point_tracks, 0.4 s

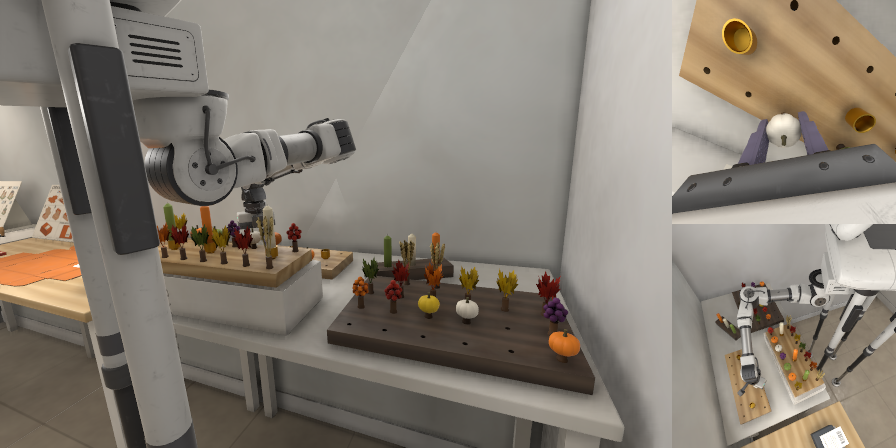R -249 78 1089, 4 97 22, 93 -12 35, 40. Base. Camera 382, -5 -97 -23
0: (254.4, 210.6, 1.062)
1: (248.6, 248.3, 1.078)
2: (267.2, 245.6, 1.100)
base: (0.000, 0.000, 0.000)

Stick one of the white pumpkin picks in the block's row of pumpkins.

0: (254.7, 213.9, 1.064)
1: (249.7, 251.4, 1.082)
2: (266.7, 248.8, 1.101)
